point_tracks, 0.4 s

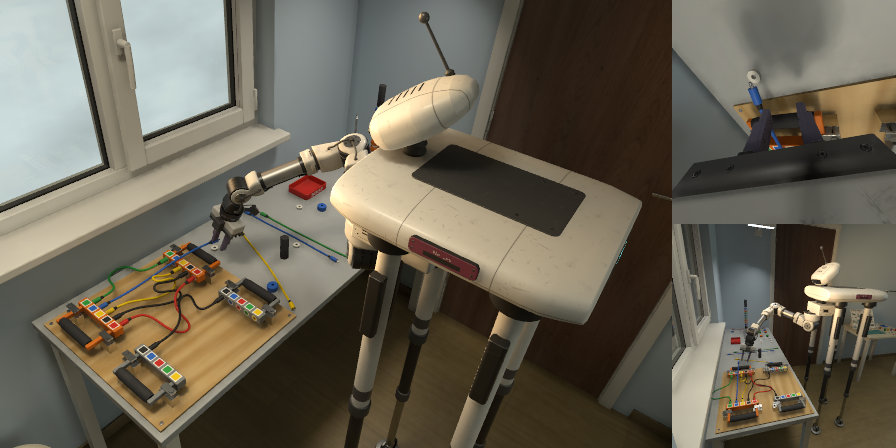R -375 59 1670, -39 71 58, 67 66 -35, 34. Base. Camera 1155, 7 -80 -60
0: (228.5, 214.6, 1.600)
1: (213.4, 235.9, 1.680)
2: (223.4, 247.2, 1.661)
base: (0.000, 0.000, 0.000)

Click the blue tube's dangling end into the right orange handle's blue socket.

0: (222.9, 213.1, 1.648)
1: (208.5, 233.9, 1.728)
2: (218.1, 244.8, 1.709)
base: (0.000, 0.000, -0.001)
